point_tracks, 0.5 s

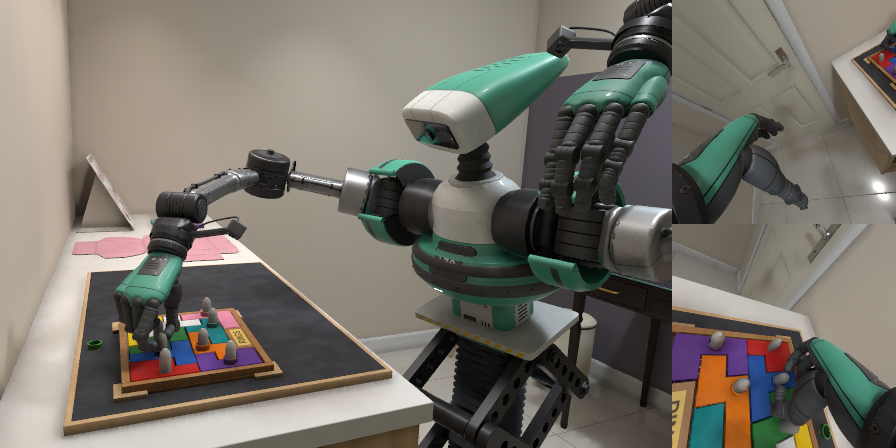R -262 182 735, -4 99 16, -19 15 -97, 14, tips 18 26 107, 17 65 109, 7 45 64, -10 42 58, -22 41 53. L 243 -28 492, -4 99 16, 77 -7 63, 96, tips 15 12 123, 21 -106 124, 4 -106 125, -13 -107 122, -28 -104 102. Base. Camera 348, 4 -99 -16
0: (155.6, 267.3, 0.716)
1: (163.2, 342.1, 0.752)
2: (150.9, 350.9, 0.719)
3: (0.018, 0.026, 0.107)
4: (0.017, 0.065, 0.109)
5: (0.007, 0.045, 0.064)
6: (-0.010, 0.042, 0.058)
7: (-0.022, 0.041, 0.053)
10: (597.1, 68.8, 0.473)
11: (607.0, 192.9, 0.529)
12: (552.2, 196.8, 0.456)
13: (0.015, 0.012, 0.123)
14: (0.021, -0.106, 0.124)
15: (0.004, -0.106, 0.125)
16: (-0.013, -0.107, 0.122)
17: (-0.028, -0.104, 0.102)
base: (0.000, 0.000, 0.000)

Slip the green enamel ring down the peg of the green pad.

0: (111.3, 243.6, 0.742)
1: (120.5, 316.3, 0.781)
2: (106.9, 325.4, 0.741)
3: (0.017, 0.023, 0.107)
4: (0.017, 0.071, 0.108)
5: (0.007, 0.044, 0.073)
6: (-0.010, 0.041, 0.063)
7: (-0.022, 0.040, 0.058)
10: (597.2, 68.6, 0.473)
11: (607.0, 192.8, 0.529)
12: (552.3, 196.5, 0.456)
